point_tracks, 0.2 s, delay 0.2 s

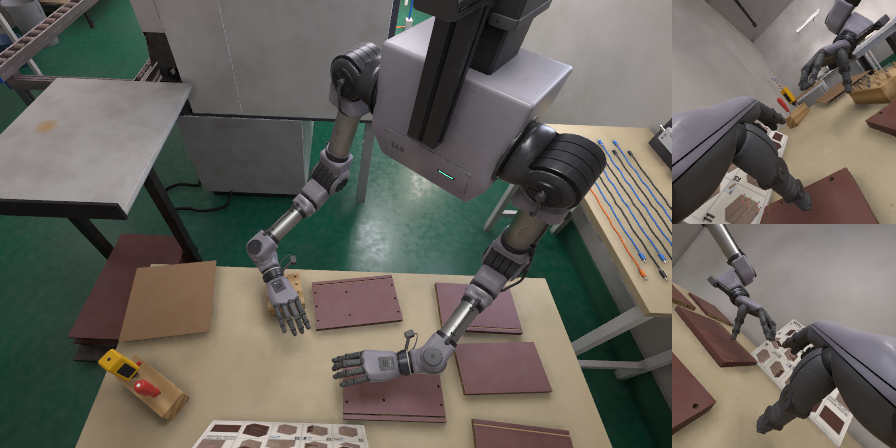R -114 286 1011, 28 93 25, 41 12 -91, 96, tips 15 -12 123, 26 105 124, 5 106 125, -16 106 122, -40 102 103. L 45 402 950, -63 50 59, 77 36 53, 96, tips 15 12 123, 26 -105 124, 5 -106 125, -16 -106 122, -40 -102 103. Base. Camera 1855, 3 -61 -79
0: (284.2, 283.2, 0.982)
1: (291.4, 311.7, 1.064)
2: (303.2, 326.2, 0.959)
3: (0.015, -0.012, 0.123)
4: (0.026, 0.105, 0.124)
5: (0.005, 0.106, 0.125)
6: (-0.016, 0.106, 0.122)
7: (-0.040, 0.102, 0.103)
10: (381.6, 354.4, 0.880)
11: (366.0, 368.6, 0.981)
12: (335.1, 363.2, 0.920)
13: (0.015, 0.012, 0.123)
14: (0.026, -0.105, 0.124)
15: (0.005, -0.106, 0.125)
16: (-0.016, -0.106, 0.122)
17: (-0.040, -0.102, 0.103)
base: (0.000, 0.000, 0.000)

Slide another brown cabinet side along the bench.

0: (294.0, 289.3, 0.981)
1: (302.8, 314.3, 1.071)
2: (323.0, 325.3, 0.976)
3: (0.015, -0.011, 0.123)
10: (399.8, 326.8, 0.927)
11: (382.8, 343.6, 1.027)
12: (354.9, 338.5, 0.962)
13: (0.015, 0.013, 0.123)
